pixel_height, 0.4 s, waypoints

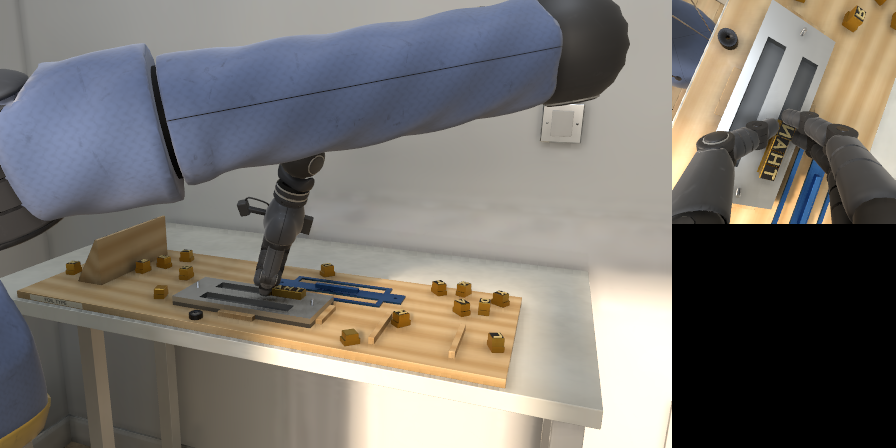R -126 387 1045, -27 93 24, 3 -24 97, 8, tips 0 -18 176, 15 6 177, -15 20 178. Base. Camera 447, 0 26 97, 100 -1 0

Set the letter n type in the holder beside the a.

R267280058493500503492t500503500i500499499m500493497 B500500500
